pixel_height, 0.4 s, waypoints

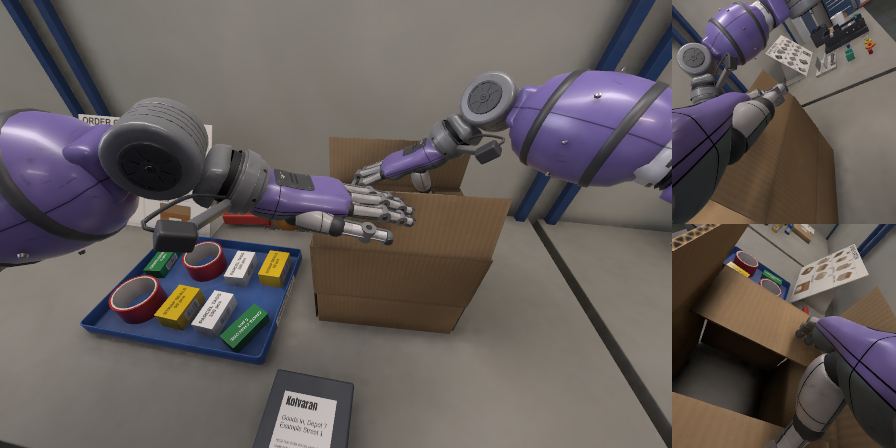R 113 303 406, 0 100 0, -96 0 29, 96, tips 13 -36 106, 21 130 107, 4 130 109, -13 131 104. L 4 254 240, 27 96 7, -93 28 -25, 29, tips 56 -104 75, 27 -143 97, 5 -153 102, -14 -146 96. Base. Head 2 40. Camera 507, 0 64 77, 100 0 0

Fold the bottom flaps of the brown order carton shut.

R394210200499500500500t503502502i500500500m501500500r500500500 L338249223497499508501t500500500i500500500r496501501 B500500500
